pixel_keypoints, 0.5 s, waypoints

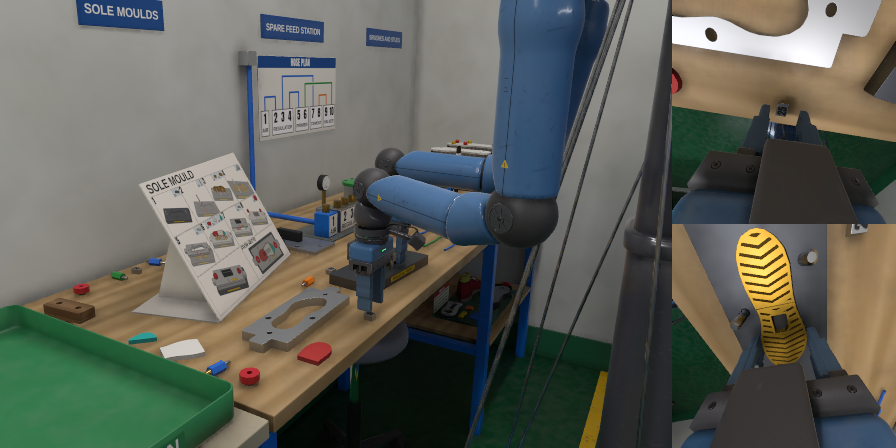R 127 75 1380, -1 96 27, -80 -17 57, 60. L 67 148 1106, -1 96 27, 51 -23 83, 38. Base. Camera 477, 1 -96 -27

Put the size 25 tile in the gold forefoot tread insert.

R552474500563549503539540498 L534539503 B500500500
